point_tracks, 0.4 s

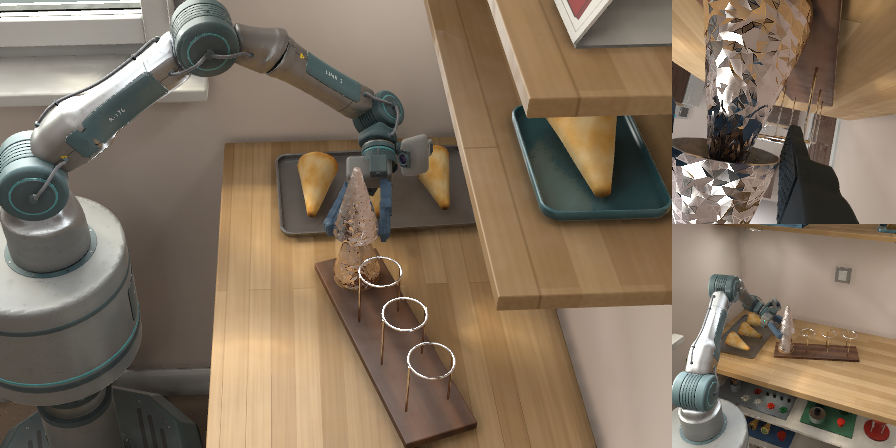R 79 15 1748, 0 89 -45, 100 -3 -7, 82. Base. Camera 1291, 0 -75 -66
0: (378.1, 172.9, 1.801)
1: (350.5, 232.4, 1.751)
2: (407.8, 230.8, 1.744)
base: (0.000, 0.000, 0.000)

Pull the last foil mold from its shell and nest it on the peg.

0: (377.2, 186.6, 1.821)
1: (350.2, 245.9, 1.772)
2: (406.1, 244.5, 1.765)
